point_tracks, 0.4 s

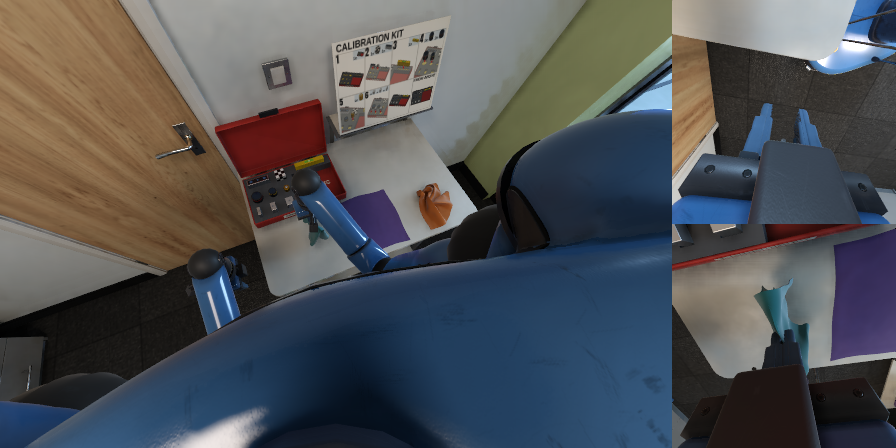R -83 -18 802, -2 39 92, 93 -33 17, 3. L -308 186 753, 0 40 91, 36 85 -38, 30. Base. Head -22 66. Camera 864, 0 -41 -91
0: (308.3, 201.5, 0.692)
1: (307.9, 219.0, 0.800)
2: (314.3, 216.8, 0.804)
10: (224.4, 272.4, 0.644)
11: (242.0, 287.4, 0.744)
12: (238.9, 272.9, 0.763)
base: (0.000, 0.000, 0.000)
head: (-0.384, 1.152)

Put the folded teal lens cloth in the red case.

0: (312.4, 192.4, 0.696)
1: (311.6, 211.4, 0.804)
2: (318.4, 209.1, 0.808)
